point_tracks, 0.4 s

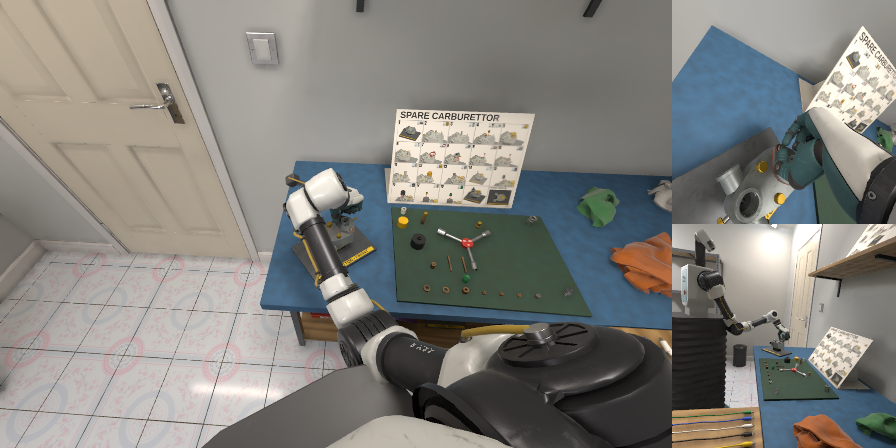R 13 -21 796, -1 65 76, 43 -68 59, 0, tips 17 36 107, 18 58 108, 6 43 74, -10 40 66, -21 39 60. Base. Head -26 49. Camera 694, 0 -65 -76
0: (340.4, 183.8, 0.705)
1: (338.0, 218.1, 0.790)
2: (341.0, 213.4, 0.802)
3: (0.017, 0.036, 0.107)
4: (0.018, 0.058, 0.108)
5: (0.006, 0.043, 0.074)
6: (-0.010, 0.040, 0.066)
7: (-0.021, 0.039, 0.060)
base: (0.000, 0.000, 0.000)
head: (-0.448, 0.851)

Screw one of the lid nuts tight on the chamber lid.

0: (340.3, 184.5, 0.705)
1: (336.6, 217.9, 0.792)
2: (342.1, 214.7, 0.800)
3: (0.018, 0.038, 0.104)
4: (0.020, 0.053, 0.106)
5: (0.006, 0.043, 0.071)
6: (-0.010, 0.040, 0.063)
7: (-0.021, 0.039, 0.058)
head: (-0.446, 0.851)
